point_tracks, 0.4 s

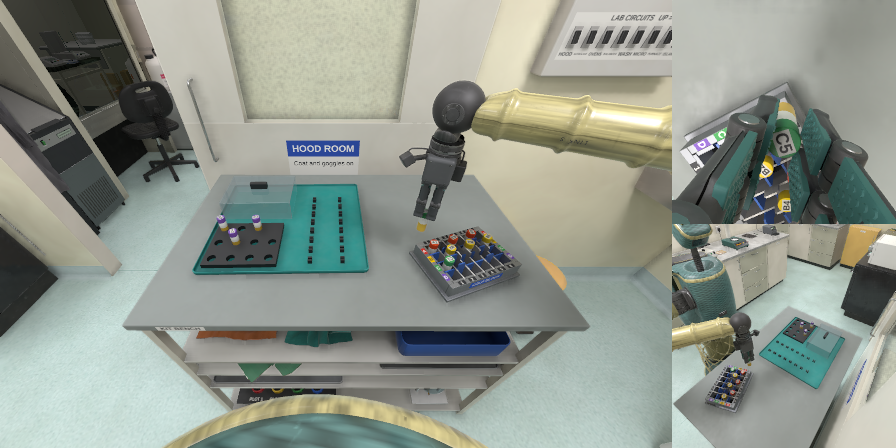R 219 -38 616, -1 74 67, 42 -61 68, 20. Head 11 42. Camera 554, 0 -75 -66
0: (439.8, 162.2, 0.536)
1: (424.4, 211.9, 0.603)
2: (427.3, 202.6, 0.630)
head: (0.187, 0.726)

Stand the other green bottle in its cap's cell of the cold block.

0: (490.8, 168.1, 0.524)
1: (469.8, 217.6, 0.592)
2: (470.9, 208.7, 0.617)
head: (0.188, 0.726)
